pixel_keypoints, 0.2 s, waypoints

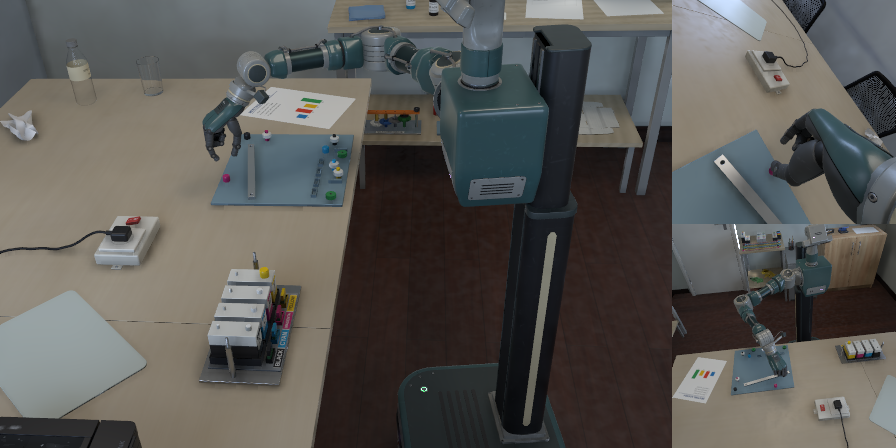R -274 -173 1860, 5 82 58, -91 28 -31, 17, tips 15 24 124, 15 69 125, 7 43 74, -10 40 66, -21 39 60. Base. Camera 1768, -5 -82 -57

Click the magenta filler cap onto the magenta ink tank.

R383350537395410535384414537t500501500i499500500m500500499r500500499l500501500 B500500500
